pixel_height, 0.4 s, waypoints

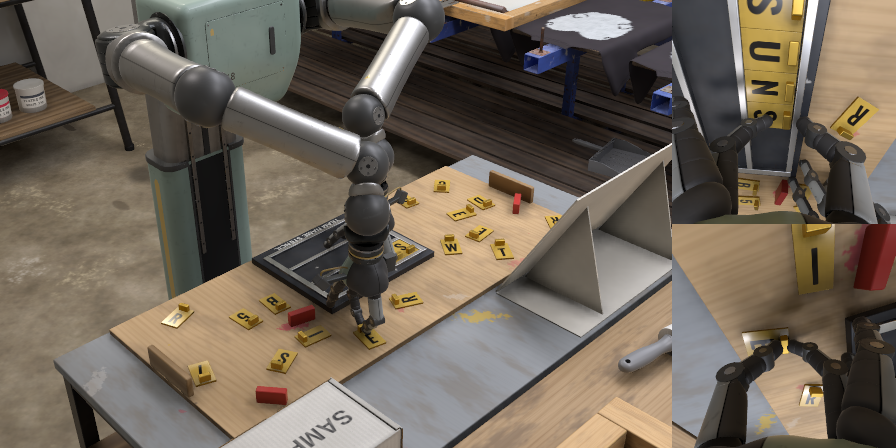R 21 953 1258, -3 100 5, -48 -6 87, 3, tips 0 -10 144, 23 82 144, 0 11 146, -23 78 145. L 39 937 1422, -2 100 3, 67 4 -74, 27, tips 0 24 145, 23 -101 131, 0 -21 147, -23 -99 132. Base. Camera 987, -2 51 86, 100 3 0

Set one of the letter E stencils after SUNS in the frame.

R363306069500501500497t500520490i500498500m500470483r500500500 L370263051500500500499t500499500i500498498m500500500r500497497 B500500500
